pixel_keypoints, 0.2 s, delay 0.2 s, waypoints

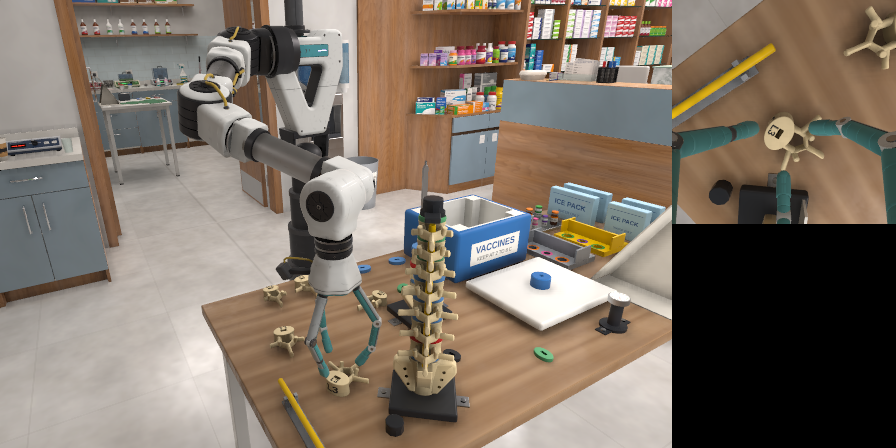R 3 234 790, 3 93 36, 57 -32 76, 59, tips 0 -36 199, 31 18 199, -31 18 199. Base. Camera 566, -3 -93 -36

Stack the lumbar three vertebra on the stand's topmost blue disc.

R499610501486721497514681502t500500500i500500500m500500500 B500500500
